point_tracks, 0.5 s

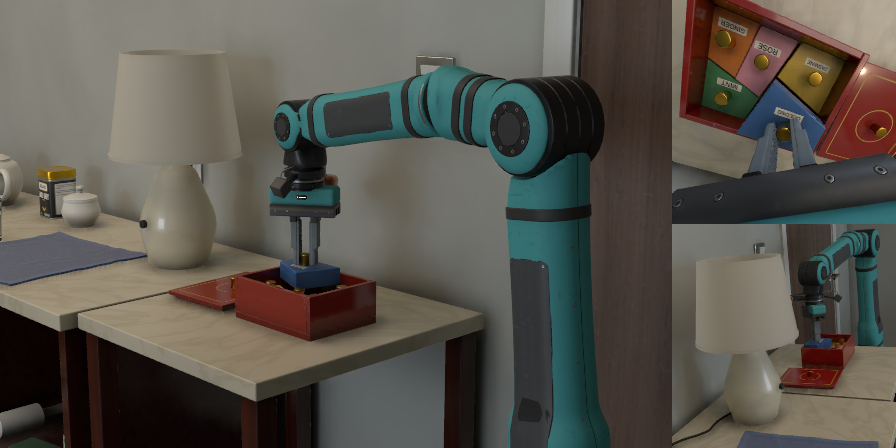R -51 56 1891, 0 98 20, -97 -4 22, 17. Camera 540, 0 -98 -21
0: (304.0, 185.9, 1.867)
1: (315.2, 256.5, 1.887)
2: (294.3, 255.4, 1.895)

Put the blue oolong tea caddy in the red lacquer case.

0: (304.5, 209.7, 1.876)
1: (310.7, 279.5, 1.898)
2: (299.2, 278.8, 1.902)
